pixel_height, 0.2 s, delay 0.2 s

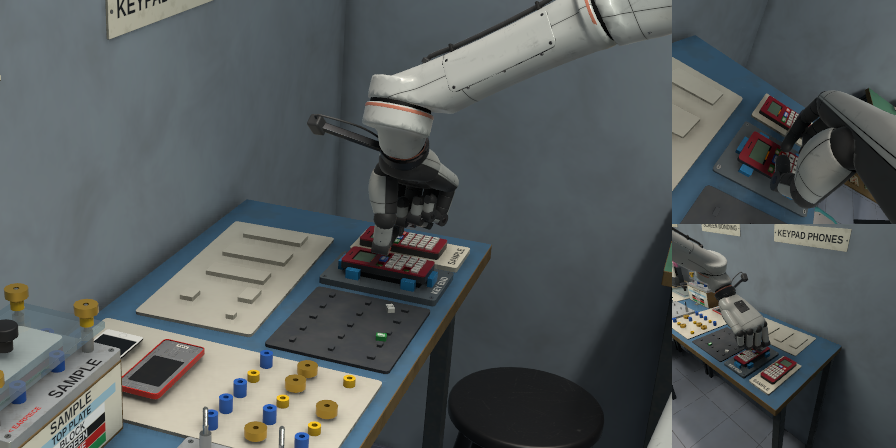R 105 655 1493, -8 100 1, 35 1 94, 0, tips 24 52 155, 26 81 157, 9 63 92, -15 60 82, -31 59 74. Base. Camera 705, 2 38 92, 100 -5 0

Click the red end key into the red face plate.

R388251039501511500500t501504499i501496497m500499500r500500500l501499501 B500500500
